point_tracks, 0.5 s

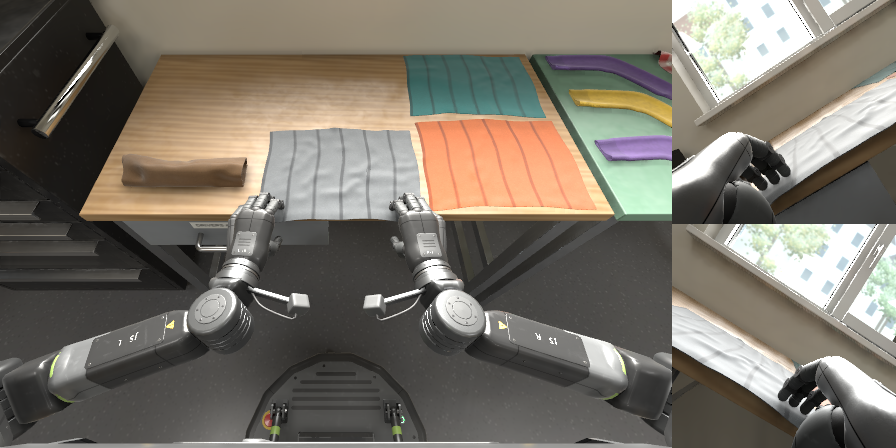R 116 1 580, -13 -16 98, 0 -99 -16, 51, tips 15 15 124, 21 80 125, 4 82 125, -12 80 122, -27 82 111. L -114 -1 580, 13 -16 98, -1 99 16, 51, tips 15 -14 124, 21 -80 126, 4 -80 126, -12 -80 122, -27 -82 110. Base. Head 0 52. Camera 1272, 0 -51 -86
0: (420.2, 236.2, 0.462)
1: (394.1, 241.4, 0.586)
2: (395.4, 205.2, 0.574)
3: (0.015, 0.015, 0.124)
4: (0.021, 0.080, 0.125)
5: (0.004, 0.082, 0.125)
6: (-0.012, 0.080, 0.122)
7: (-0.027, 0.082, 0.111)
10: (251.1, 234.9, 0.462)
11: (276.9, 240.5, 0.586)
12: (275.9, 204.2, 0.574)
13: (0.015, -0.014, 0.124)
14: (0.021, -0.080, 0.126)
15: (0.004, -0.080, 0.126)
16: (-0.012, -0.080, 0.122)
17: (-0.027, -0.082, 0.110)
base: (0.000, 0.000, 0.000)
head: (0.000, 0.907)

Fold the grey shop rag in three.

0: (418.4, 247.0, 0.473)
1: (392.9, 235.3, 0.595)
2: (395.3, 206.4, 0.574)
3: (0.015, 0.020, 0.124)
4: (0.021, 0.074, 0.125)
5: (0.004, 0.076, 0.125)
6: (-0.012, 0.074, 0.122)
7: (-0.028, 0.075, 0.109)
10: (252.5, 246.2, 0.473)
11: (277.8, 234.9, 0.595)
12: (275.8, 206.0, 0.574)
13: (0.015, -0.020, 0.124)
14: (0.021, -0.075, 0.125)
15: (0.004, -0.076, 0.125)
16: (-0.012, -0.074, 0.122)
17: (-0.027, -0.076, 0.109)
head: (-0.002, 0.906)
